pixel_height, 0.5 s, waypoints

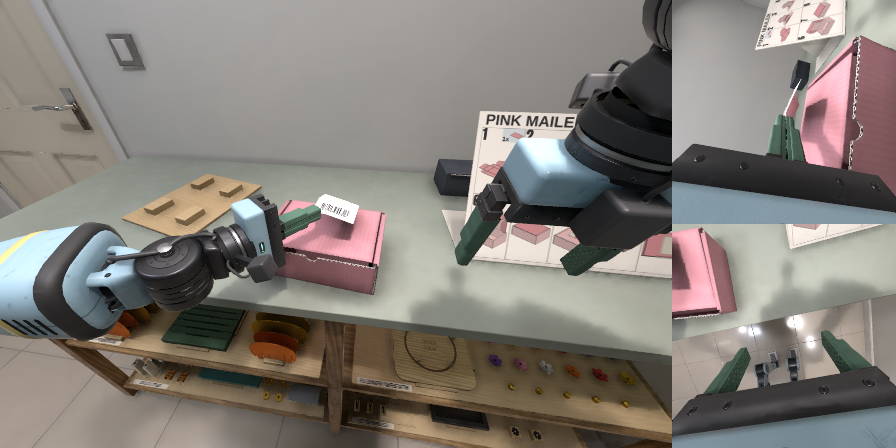R 192 180 182, 2 98 21, 99 1 -12, 100. L -40 235 341, 75 3 66, -1 100 -3, 0. Base. Camera 375, 0 60 80, 100 0 0

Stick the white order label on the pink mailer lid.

R519256195 L311219127500500500501 B500500500
